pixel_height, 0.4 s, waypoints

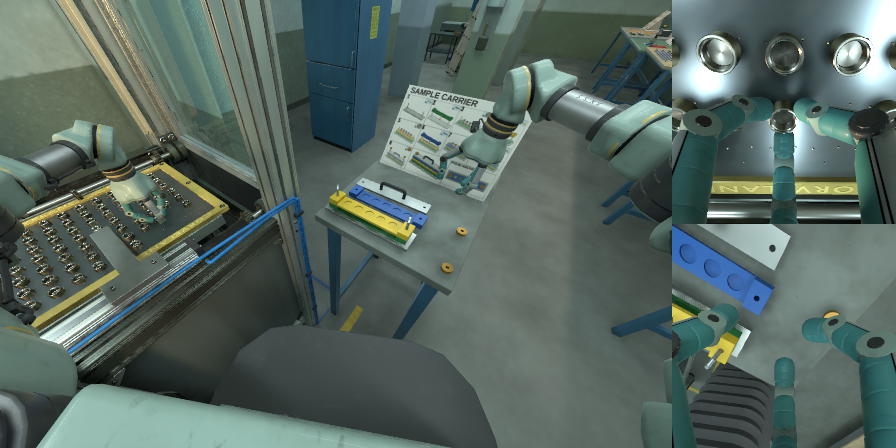R 331 372 493, -12 99 8, 79 14 -60, 48, tips 0 -47 147, 21 12 146, -21 13 146. L -534 480 471, 0 100 0, 11 0 99, 20, tips 0 18 146, 16 -9 146, -16 -9 146. Base. Head 8 47. Camera 532, 0 74 68, 100 0 0

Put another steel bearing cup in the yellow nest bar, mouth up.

R457182160500500500499t500500500i500500500m500500500 L155214063500501499486t500496499i495503498m505503498 B501500500 E499500
